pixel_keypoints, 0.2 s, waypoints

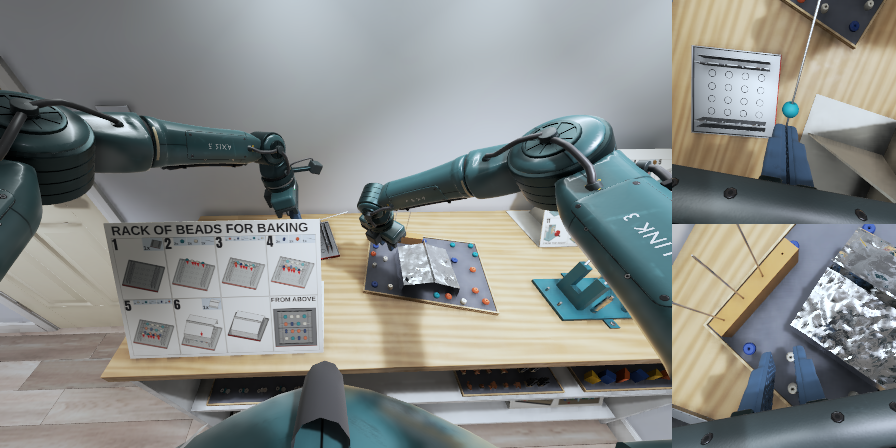R 146 56 688, 31 51 81, 68 48 -56, 21. L -95 -1 618, 21 72 66, 12 66 -74, 0. Base. Camera 572, 0 -76 -65

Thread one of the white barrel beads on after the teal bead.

R542501510 L445440500462500505462495495 B500500500
